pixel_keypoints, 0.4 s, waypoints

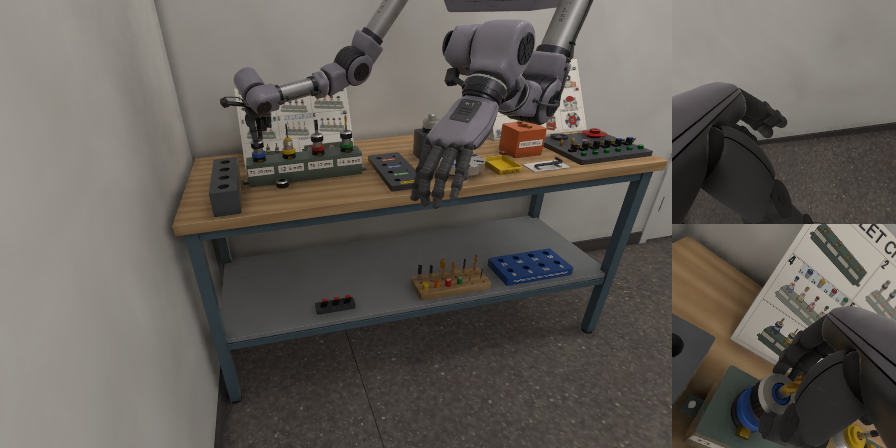R -260 -273 1300, 5 87 49, -10 -49 87, 35, tips 15 21 124, 23 71 125, 5 71 125, -12 43 56, -28 40 50. L 176 -65 647, 5 87 49, 75 -36 56, 96, tips 15 12 123, 26 -105 124, 5 -106 125, -16 -106 122, -40 -102 103. Base. Camera 1357, -5 -87 -49

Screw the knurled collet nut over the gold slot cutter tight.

R415318499420379496421370502t500498500i500503500m500502499r500500500l500499501 L613329499 B500500500
